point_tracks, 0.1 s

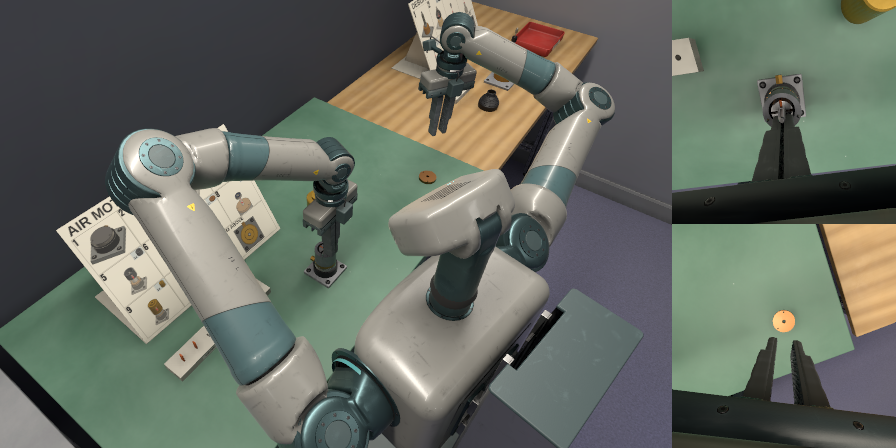R 266 -249 1257, -1 67 74, 92 -28 26, 19. L -12 56 1087, -1 67 74, 59 -60 54, 2. Camera 1802, 1 -67 -74
0: (445.0, 87.2, 1.168)
1: (430.2, 129.3, 1.252)
2: (443.1, 126.0, 1.262)
10: (329.8, 211.2, 0.998)
11: (332.7, 244.7, 1.093)
12: (326.9, 250.7, 1.081)

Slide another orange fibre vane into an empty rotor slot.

0: (444.9, 87.2, 1.168)
1: (430.1, 129.3, 1.252)
2: (443.1, 126.0, 1.262)
10: (329.9, 211.3, 0.997)
11: (334.0, 243.4, 1.095)
12: (325.6, 252.2, 1.078)
